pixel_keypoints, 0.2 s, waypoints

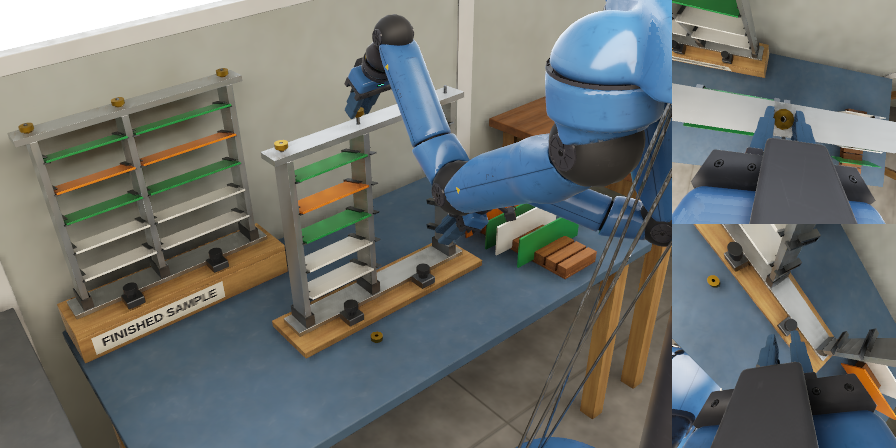R 251 25 1592, -46 57 68, -12 -80 59, 20. L 48 -248 1473, -27 47 84, 81 -36 46, 28. Base. Camera 1074, -7 -85 -52

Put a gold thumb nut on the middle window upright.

R637469500 L539275502525328498517332506 B500500500
